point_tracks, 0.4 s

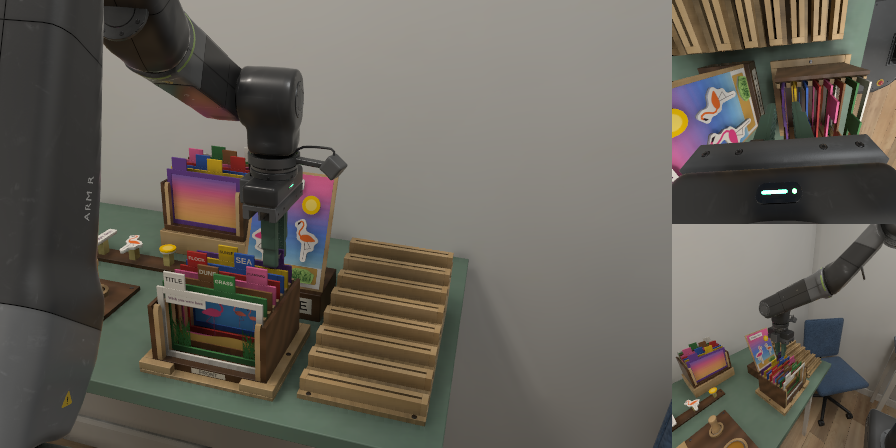R -88 42 827, -4 91 40, -26 38 -89, 21. Camera 518, 4 -91 -40
0: (273.2, 173.2, 0.779)
1: (278.8, 246.5, 0.845)
2: (268.5, 258.7, 0.809)

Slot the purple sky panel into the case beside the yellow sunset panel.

0: (273.2, 163.6, 0.773)
1: (278.9, 238.1, 0.840)
2: (268.4, 250.2, 0.803)
